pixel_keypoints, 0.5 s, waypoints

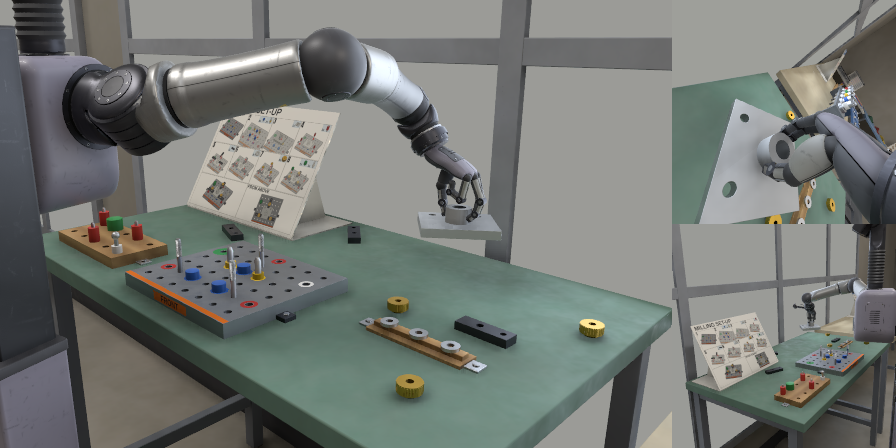R 208 -21 1072, 0 96 28, 81 16 -56, 34, tips 12 16 104, 20 63 105, 4 64 105, -9 35 47. Base. Camera 421, 0 -96 -28

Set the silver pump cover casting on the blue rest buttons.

R607374496595476496612483497t504535486i498480495m500482494r500500500 B500500500
